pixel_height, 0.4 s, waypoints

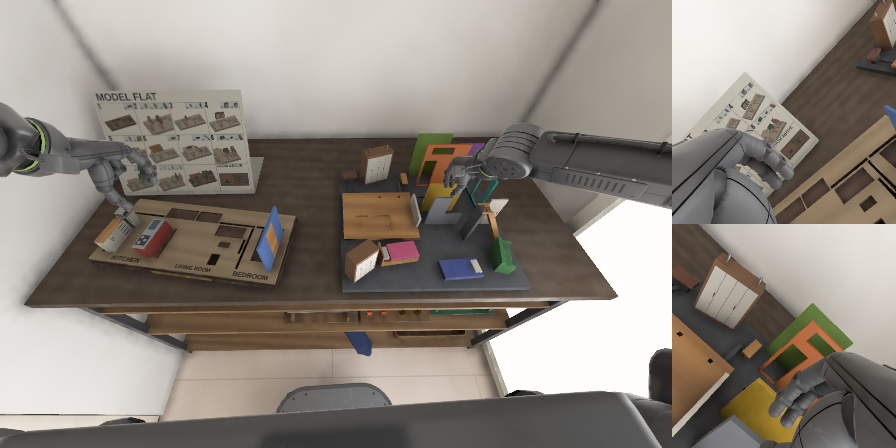R 285 428 443, 0 100 -1, -2 1 100, 18, tips 12 24 104, 20 54 105, 5 54 105, -8 34 55, -18 33 50. L -331 291 296, 0 100 0, -12 0 -99, 48, tips 12 -9 104, 20 -69 106, 5 -70 105, -8 -34 56, -18 -32 50. Base. Camera 584, 0 79 61, 100 0 0

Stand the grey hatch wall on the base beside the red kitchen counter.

R445198118500500501499t500500500i500500500m500500500r500500500l500500500 L136190293500500500501t500500500i499500500m500500500r500500500l500500499 B500500500
